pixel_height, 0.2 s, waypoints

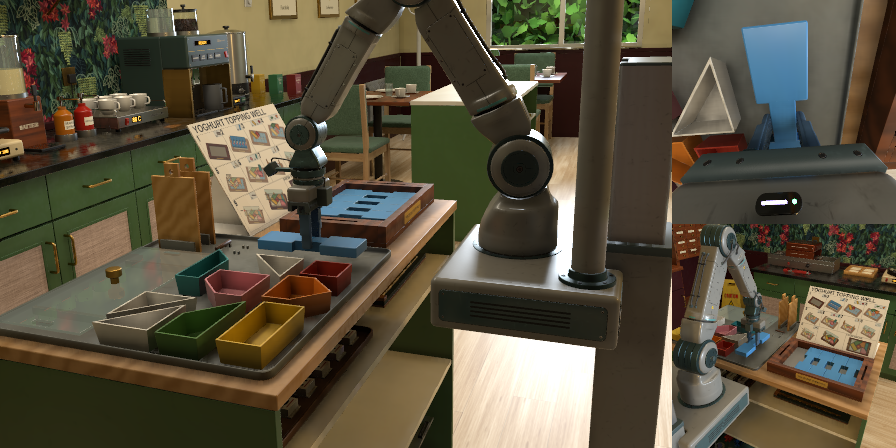R -67 437 1388, 0 100 0, 38 0 93, 34. Base. Camera 493, -1 28 96, 100 4 0

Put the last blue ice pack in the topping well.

R318225073500500500489 B500500500
